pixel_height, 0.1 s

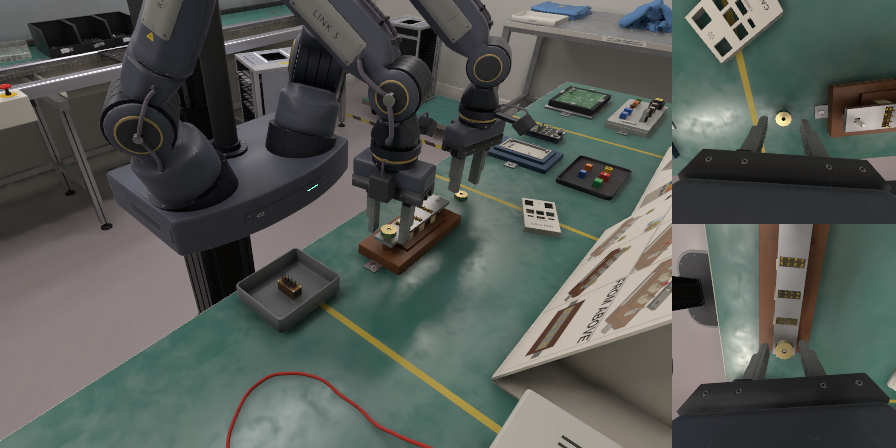R 84 403 542, 1 100 0, 84 0 -55, 43. L 249 418 718, 0 100 0, -82 0 -57, 46. Base. Camera 461, 0 59 81, 100 0 0

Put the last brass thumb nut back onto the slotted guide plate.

R388225065499500501500 L462185032500500500497 B500500500
